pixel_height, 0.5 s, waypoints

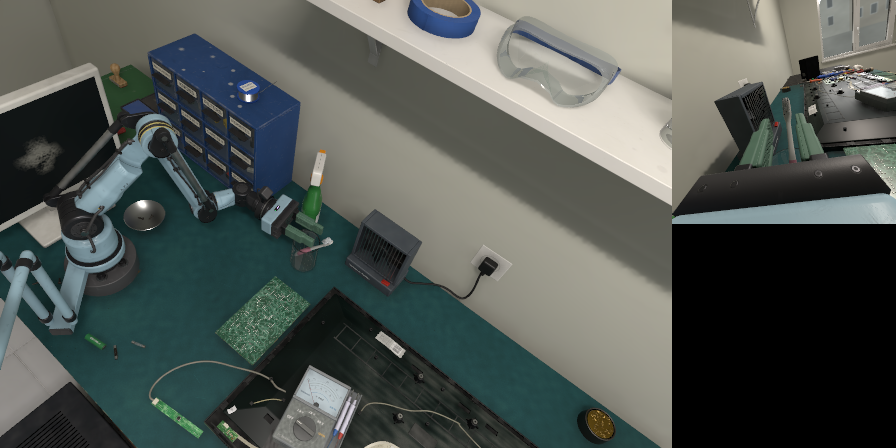R 84 868 641, 87 1 -49, -49 5 -87, 33. Camera 1010, 13 78 61, 99 -16 0

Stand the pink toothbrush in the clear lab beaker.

R291205198505474512521
